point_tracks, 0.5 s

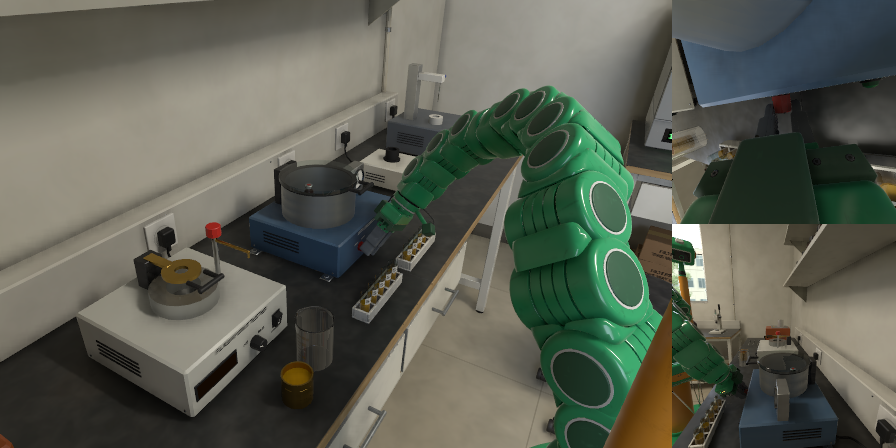R 81 58 1158, -59 76 27, 43 1 90, 22. Camera 653, 2 -87 -49
0: (399.4, 208.8, 1.125)
1: (365.2, 247.5, 1.139)
2: (371.6, 247.0, 1.176)

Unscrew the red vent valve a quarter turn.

0: (401.9, 211.9, 1.153)
1: (365.4, 246.5, 1.145)
2: (369.5, 249.6, 1.175)
